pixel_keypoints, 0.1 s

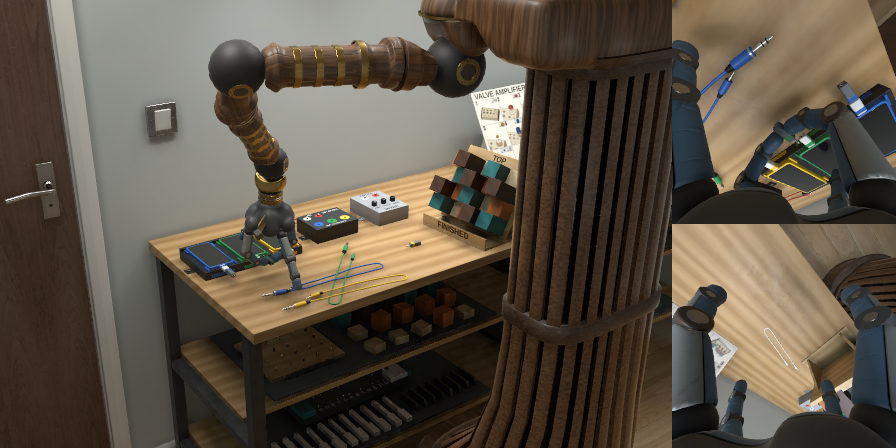R 676 -321 2400, 1 92 39, -83 22 -51, 195, tips 0 -110 179, 109 0 179, 0 109 179, -109 0 179. L -170 99 2054, -6 87 49, -82 23 -51, 9, tips 0 14 163, 136 0 166, 0 -15 163, -136 0 166. Base. Camera 938, -1 -92 -39

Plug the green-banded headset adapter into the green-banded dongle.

R729278500i500500500m500500500r500500500 L432501504428563505434561503t500499499i500500500m500502498r500500500
